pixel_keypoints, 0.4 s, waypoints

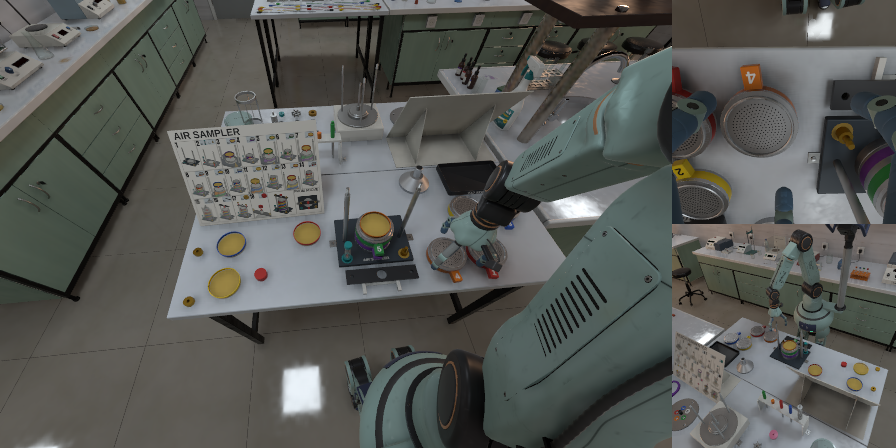R 307 73 628, -2 55 84, -91 -36 22, 119, tips 0 -68 147, 58 34 147, -59 34 147. Base. Head -12 56. Camera 679, 0 -56 -83

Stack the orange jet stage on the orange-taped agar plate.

R646513548651564539596533542t500500500i501500500m499500500 B500500500
